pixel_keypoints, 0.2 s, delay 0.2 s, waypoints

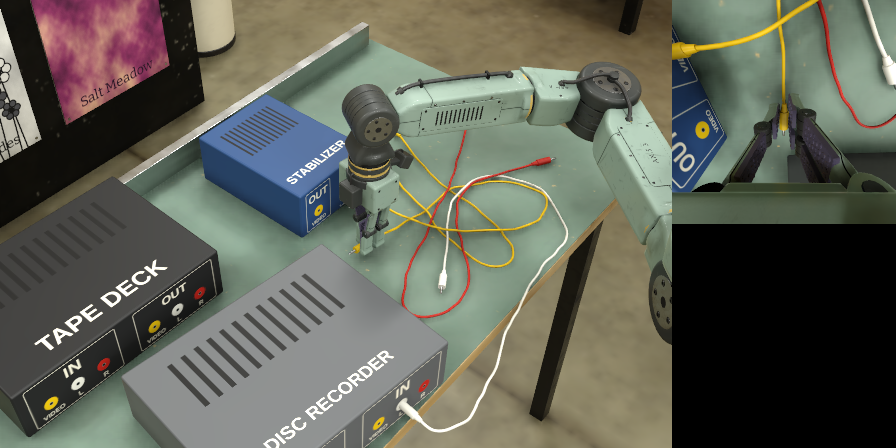R 51 21 1413, 1 72 70, 65 53 -55, 10. Base. Camera 1038, -1 -72 -70

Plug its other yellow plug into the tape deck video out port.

R510413480505495478511507481 B500500500
